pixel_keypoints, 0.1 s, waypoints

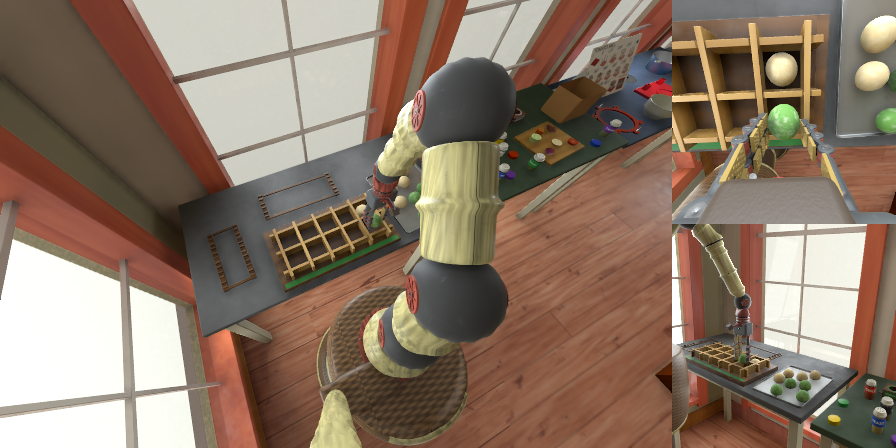R 151 -18 956, 0 50 87, 90 -38 21, 51. Base. Camera 1726, 0 -50 -87

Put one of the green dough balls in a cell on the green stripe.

R543465500531496501545487499 B501499500
